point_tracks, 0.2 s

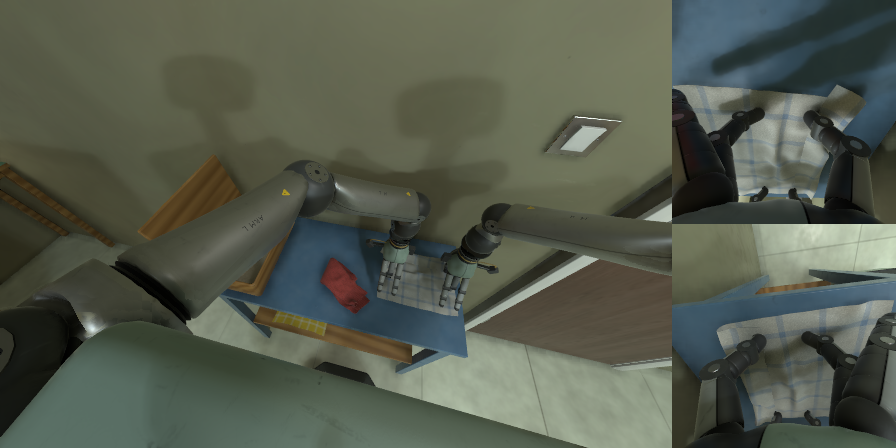R 377 182 759, 0 62 79, -27 76 -59, 41, tips 0 -30 145, 23 101 131, 0 28 147, -23 102 129. L 190 145 790, 1 62 78, 26 -76 60, 45, tips 0 32 145, 23 -102 129, 0 -30 146, -23 -102 129. Base. Camera 728, 0 -62 -78
0: (462.1, 259.3, 0.665)
1: (446.1, 268.8, 0.777)
2: (446.5, 284.9, 0.741)
3: (0.000, -0.030, 0.145)
4: (0.023, 0.101, 0.131)
5: (0.000, 0.028, 0.147)
6: (-0.023, 0.102, 0.129)
10: (395.9, 245.5, 0.696)
11: (389.9, 256.2, 0.809)
12: (387.7, 272.2, 0.770)
13: (0.000, 0.032, 0.145)
14: (0.023, -0.102, 0.129)
15: (0.000, -0.030, 0.146)
16: (-0.023, -0.102, 0.129)
base: (0.000, 0.000, 0.000)

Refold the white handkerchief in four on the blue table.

0: (461.9, 259.7, 0.666)
1: (445.9, 270.4, 0.775)
2: (446.3, 284.0, 0.745)
3: (0.000, -0.025, 0.145)
4: (0.023, 0.103, 0.129)
5: (0.000, 0.023, 0.147)
6: (-0.023, 0.102, 0.130)
10: (395.8, 245.8, 0.697)
11: (389.7, 257.7, 0.807)
12: (387.8, 271.4, 0.774)
13: (0.000, 0.027, 0.145)
14: (0.023, -0.102, 0.130)
15: (0.000, -0.025, 0.146)
16: (-0.023, -0.103, 0.129)
